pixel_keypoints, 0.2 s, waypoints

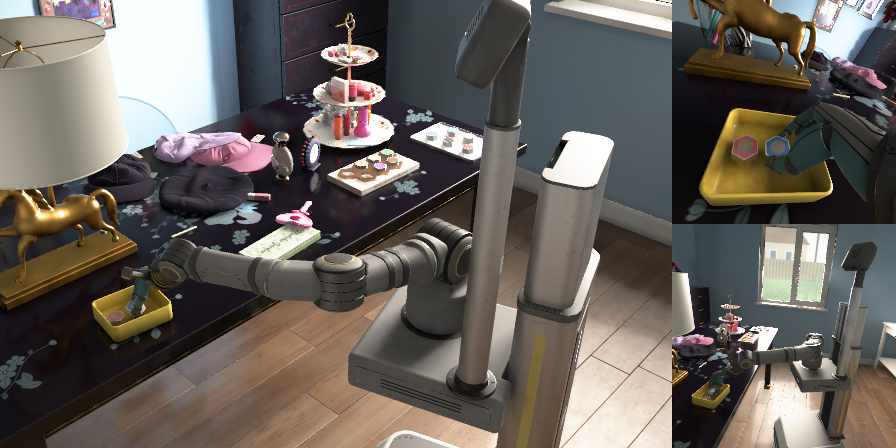R -410 162 1577, -46 81 36, -23 -50 84, 17, tips 12 18 104, 13 58 105, 5 37 53. Base. Camera 988, 0 -86 -52

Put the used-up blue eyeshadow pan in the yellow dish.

R323552503301626507301617499t500507499i501494499m500500500
